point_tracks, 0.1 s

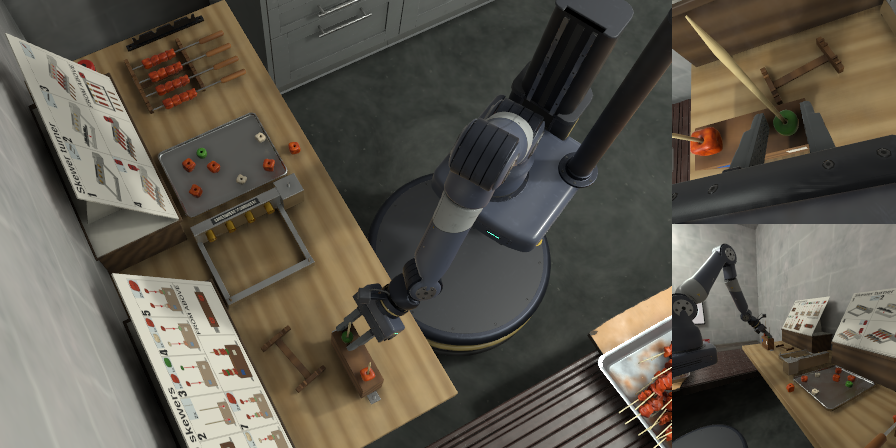R 26 236 1545, -65 58 50, -47 -81 34, 37. Base. Camera 1621, 2 -39 -92
0: (385.8, 305.1, 1.485)
1: (353.6, 346.7, 1.535)
2: (340.7, 323.2, 1.554)
base: (0.000, 0.000, 0.000)

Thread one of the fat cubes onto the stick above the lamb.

0: (386.9, 303.7, 1.482)
1: (354.7, 345.5, 1.532)
2: (341.7, 322.0, 1.551)
